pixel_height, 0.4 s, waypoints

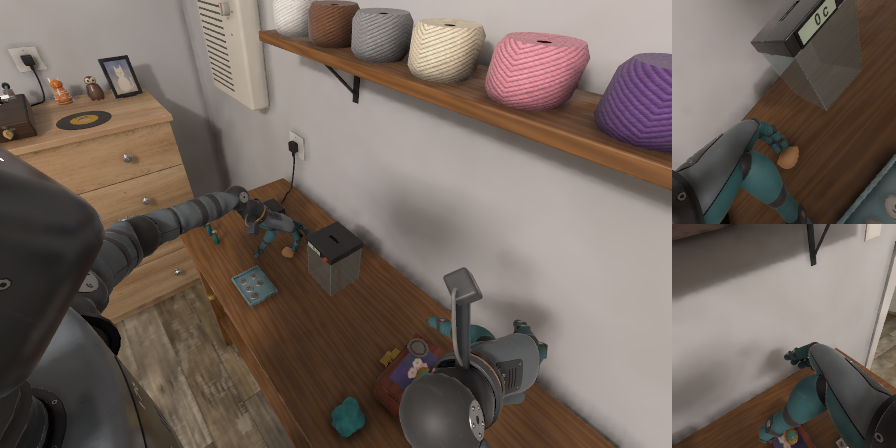R 204 393 251, 5 63 78, 100 1 -8, 96, tips 15 -12 123, 21 106 124, 4 106 125, -13 107 122, -28 104 102. L -142 668 677, -3 100 -1, -93 -3 -37, 93, tips 17 30 115, 21 -78 125, 4 -78 125, -16 -134 108, -35 -120 90. Camera 687, 1 64 77, 100 -2 0

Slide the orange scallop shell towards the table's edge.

R476326295500500500500 L269250019500502500499t500501499i500499500m500500501r500500500l500500501
